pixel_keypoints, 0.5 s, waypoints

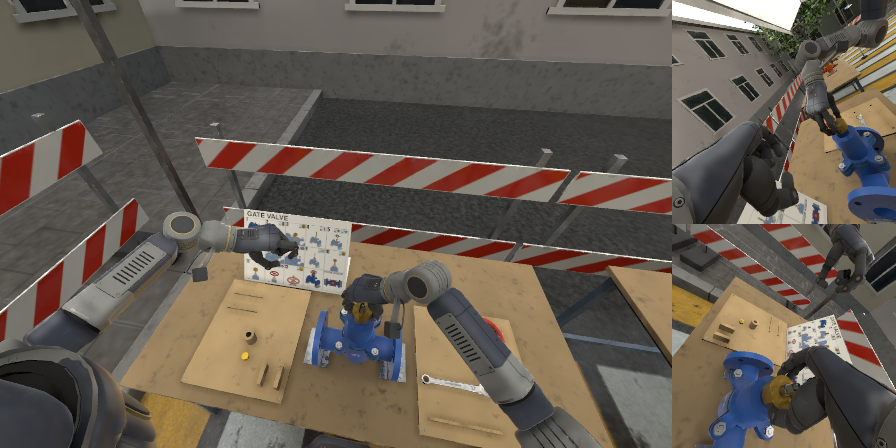R 65 223 654, 1 70 71, -88 -33 33, 42, tips 15 17 124, 24 73 125, 7 74 125, -10 43 56, -22 42 51. L -124 94 642, 44 57 69, -87 45 19, 13, tips 18 -27 107, 17 -67 107, 6 -43 74, -10 -40 66, -22 -39 59. Base. Camera 1640, 0 -71 -70

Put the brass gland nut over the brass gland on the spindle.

R527589507526641493523615513t501523495i499490498m500490497r500500500l500500500 L418516502443559502456549500t500500500i500500500m500500500r500500500l500500500 B500500500
